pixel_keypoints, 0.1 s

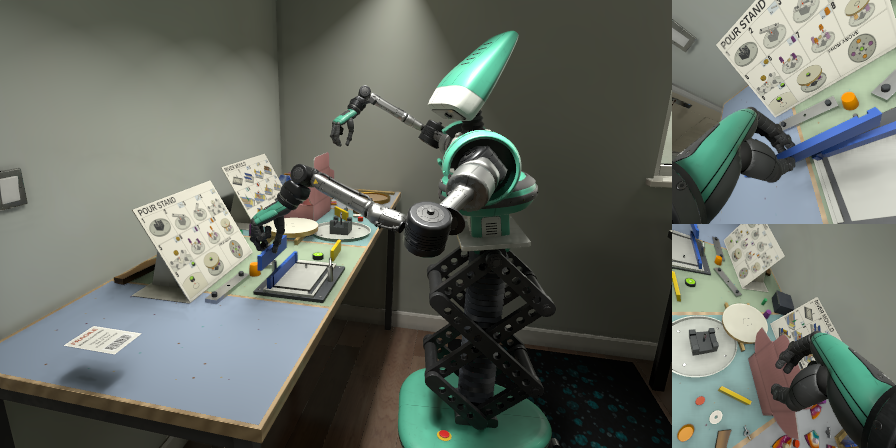R 29 -334 1877, -1 96 28, -89 12 -44, 22, tips 15 28 124, 24 65 125, 6 66 125, -10 40 66, -21 39 60. L -176 63 1199, 0 96 27, 100 2 -9, 6, tips 14 -33 125, 24 -53 126, 6 -55 125, -9 -40 59, -21 -40 53. Base. Camera 546, 0 -96 -29

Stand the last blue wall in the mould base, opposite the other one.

R506333500512377501501378499t500500500i500501500m500501500r500500500l499500499 L454465522458529522452529522t504479493i497512495m499508496r500499498l500499498 B500500500
